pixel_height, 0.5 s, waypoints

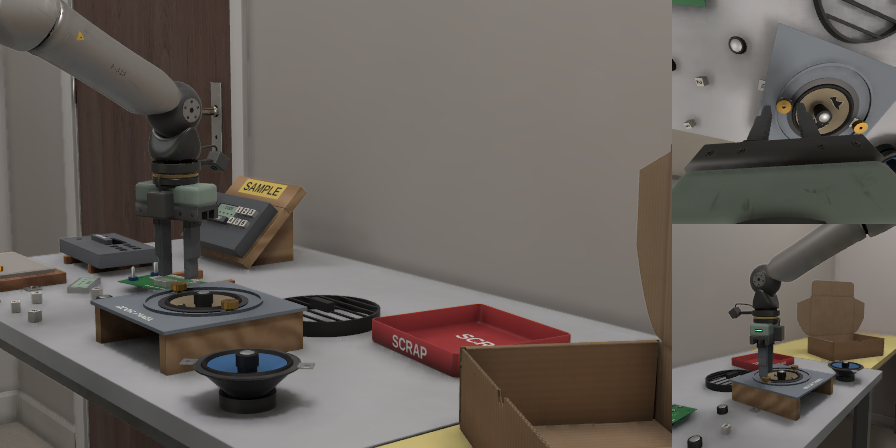R -222 314 1544, 0 100 0, 86 0 -52, 36. Camera 408, 0 16 99, 100 0 0

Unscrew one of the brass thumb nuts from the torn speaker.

R177279077
